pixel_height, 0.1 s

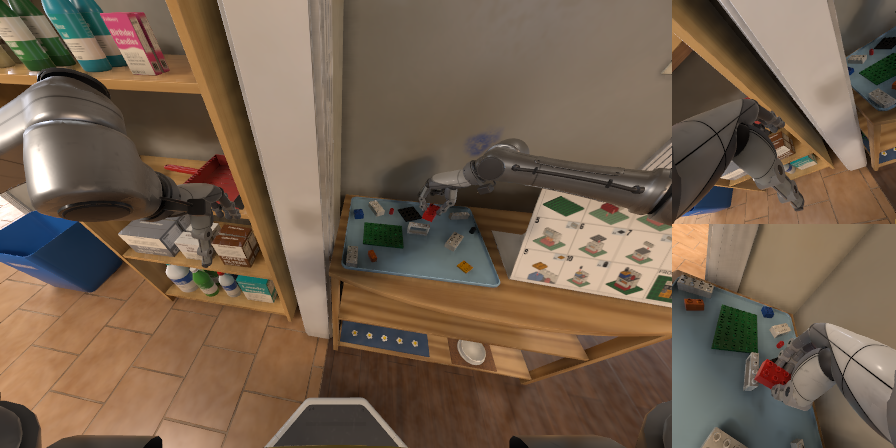R 303 468 531, 1 100 -1, -79 1 62, 25, tips 15 29 134, 27 70 135, 8 70 135, -11 45 61. L -225 330 296, 0 100 0, 0 0 -100, 104, tips 9 10 133, 25 -112 135, 6 -113 135, -11 -113 131. Base. Camera 560, 0 71 70, 100 0 0

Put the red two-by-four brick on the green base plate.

R420210094501531501485t505540482i496480492m498478490r500502499 L221234230500500500500 B500500500
